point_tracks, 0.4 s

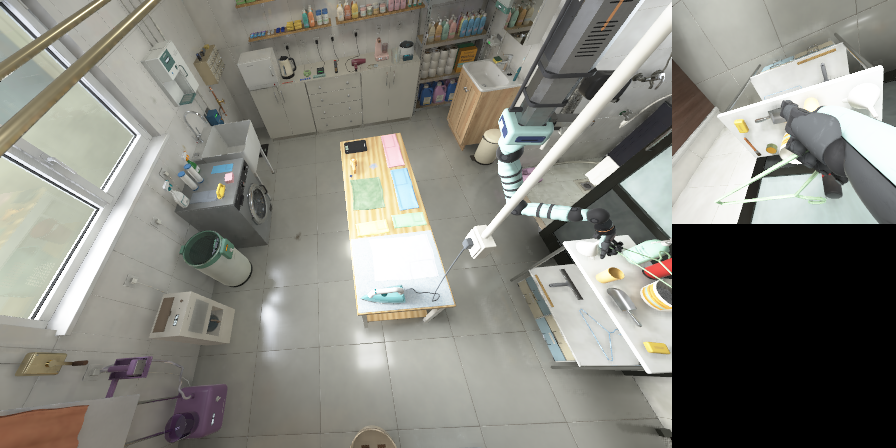R 1389 151 1108, 60 66 -46, 26 38 89, 0, tips 54 100 78, 22 53 78, 5 52 81, -12 52 76, -29 49 71. Base. Camera 2382, -14 -52 -84
0: (597.0, 237.2, 1.163)
1: (626.6, 253.9, 1.099)
2: (623.1, 255.0, 1.117)
3: (0.054, 0.100, 0.078)
4: (0.022, 0.053, 0.078)
5: (0.005, 0.052, 0.081)
6: (-0.012, 0.052, 0.076)
7: (-0.029, 0.049, 0.071)
base: (0.000, 0.000, 0.000)

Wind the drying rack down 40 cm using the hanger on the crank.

0: (596.8, 237.2, 1.163)
1: (626.5, 253.8, 1.100)
2: (622.9, 254.9, 1.118)
4: (0.022, 0.053, 0.077)
6: (-0.012, 0.052, 0.075)
7: (-0.029, 0.049, 0.070)
base: (-0.062, 0.051, 0.250)
